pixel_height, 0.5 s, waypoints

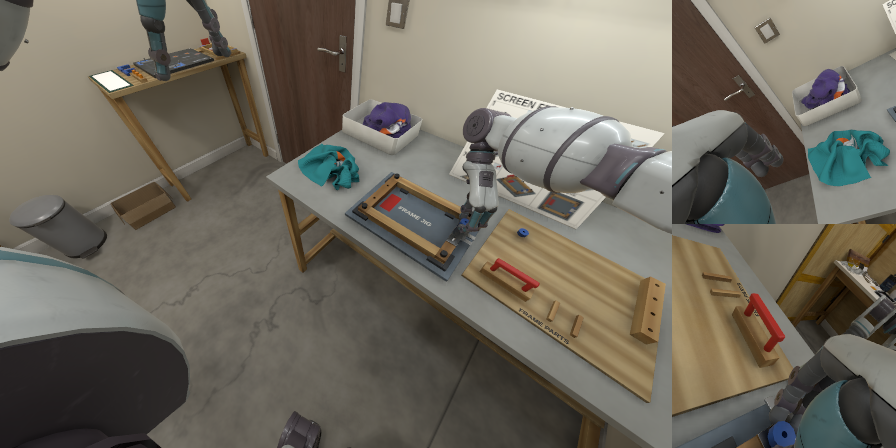R 380 533 434, -2 100 0, -12 0 -99, 20, tips 22 38 154, 34 79 155, 9 78 155. L -270 155 527, 0 100 0, -46 0 -89, 119, tips 21 13 152, 30 -130 154, 6 -130 154. Base. Camera 600, 0 78 62, 100 0 0

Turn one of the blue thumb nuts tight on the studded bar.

R466220066499611499482t501514496i499493498m500494497 L193056445 B500500500
